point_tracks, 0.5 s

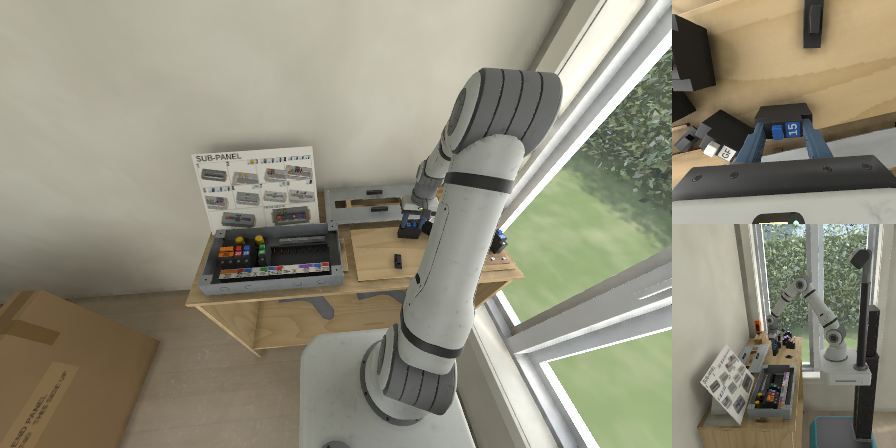R 275 2 814, 0 66 75, -100 -6 5, 46. Base. Head -5 49. Camera 694, 0 -66 -76
0: (420.1, 199.1, 0.724)
1: (419.9, 224.1, 0.812)
2: (401.4, 222.9, 0.816)
base: (0.000, 0.000, 0.000)
head: (-0.086, 0.856)

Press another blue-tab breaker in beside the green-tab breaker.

0: (420.9, 195.8, 0.712)
1: (418.7, 221.4, 0.801)
2: (403.7, 220.6, 0.803)
